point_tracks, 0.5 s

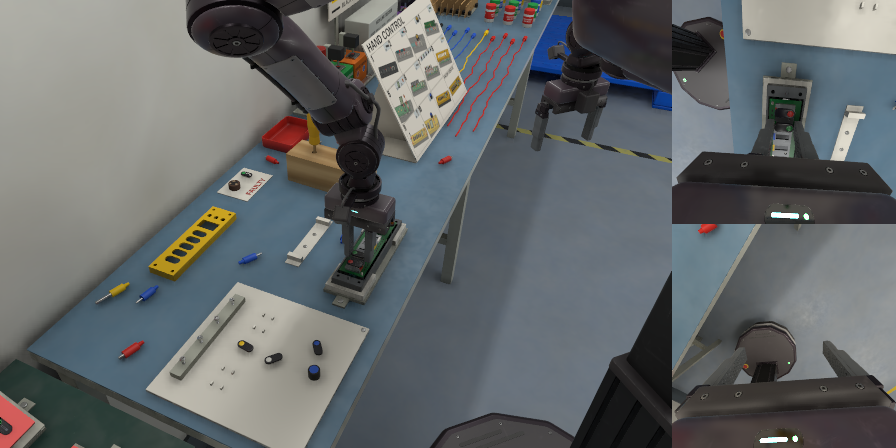R 451 -170 1092, 1 78 63, 94 -21 25, 110. L 41 48 977, 1 78 63, -90 -26 34, 28. Base. Camera 1493, -1 -78 -63
0: (577.4, 80.6, 1.017)
1: (533.5, 143.2, 1.076)
2: (588.4, 131.7, 1.109)
10: (358.9, 195.5, 0.902)
11: (345.7, 246.4, 0.985)
12: (370.2, 253.8, 0.969)
base: (0.000, 0.000, 0.000)

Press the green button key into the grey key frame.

0: (577.5, 80.6, 1.017)
1: (533.6, 143.2, 1.076)
2: (588.5, 131.8, 1.108)
10: (359.3, 199.2, 0.907)
11: (353.1, 251.6, 0.986)
12: (363.6, 254.7, 0.979)
